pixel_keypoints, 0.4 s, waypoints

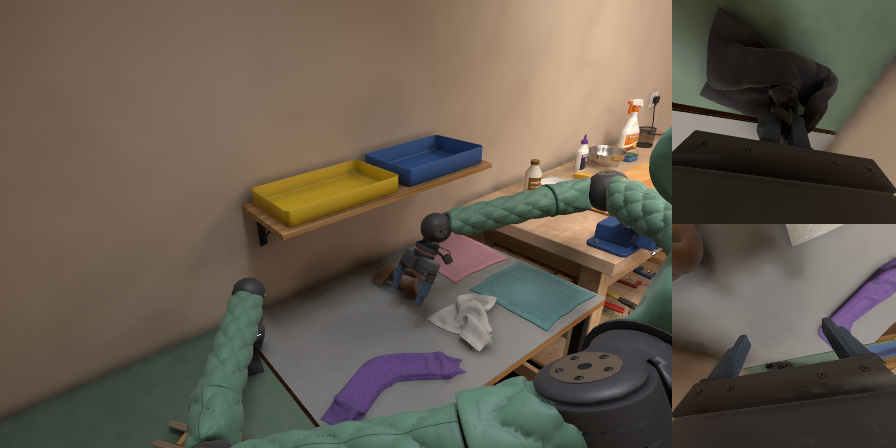R 208 201 1292, -38 91 16, 50 35 -79, 100. L -260 343 1231, -19 79 58, -69 -53 50, 10. Camera 856, -6 -90 -43

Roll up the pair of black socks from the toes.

R586544499557584498582613498 L409635496405675493409683497
